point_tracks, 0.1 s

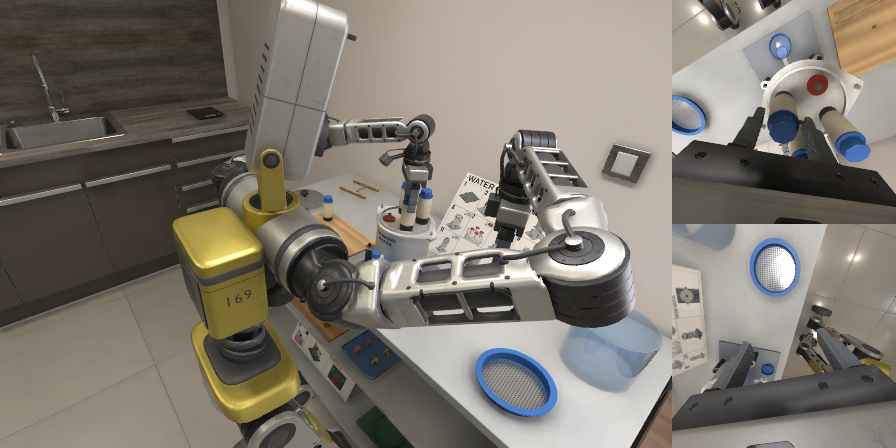R 318 54 718, -2 85 53, -44 46 -77, 88. L 204 -58 1019, -3 85 52, 1 -52 85, 52. Base. Camera 767, 3 -85 -53
0: (515.8, 196.1, 0.655)
1: (500.9, 237.2, 0.759)
2: (495.6, 266.1, 0.676)
10: (414.6, 161.4, 0.956)
11: (406.5, 196.1, 1.050)
12: (410.7, 208.5, 0.988)
base: (0.000, 0.000, 0.000)

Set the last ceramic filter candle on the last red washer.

0: (515.8, 196.2, 0.654)
1: (500.8, 237.2, 0.759)
2: (495.6, 266.2, 0.676)
10: (416.0, 147.9, 0.939)
11: (407.7, 184.3, 1.033)
12: (412.1, 196.3, 0.971)
